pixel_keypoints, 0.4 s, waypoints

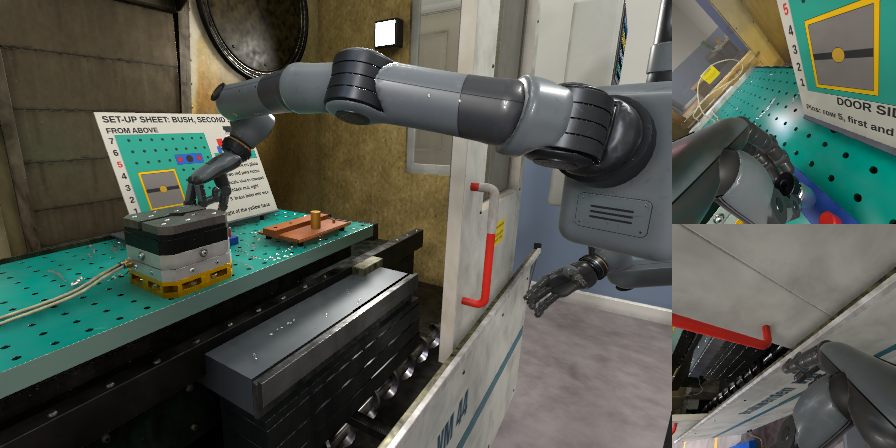R 499 157 893, -57 28 -78, -65 43 63, 96, tips 17 -13 122, 29 106 123, 6 107 125, -18 107 121. L -271 -22 851, 1 97 24, 85 -14 52, 21, tips 17 -29 123, 25 -66 124, 6 -66 123, -13 -40 63. Base. Camera 1216, -1 -97 -25

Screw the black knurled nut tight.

R723571499743589499693613499t500500500i500500500m500500500r500500500 L369399497379483481369482515t501488497i499509498m500506498r500500496 B500500500
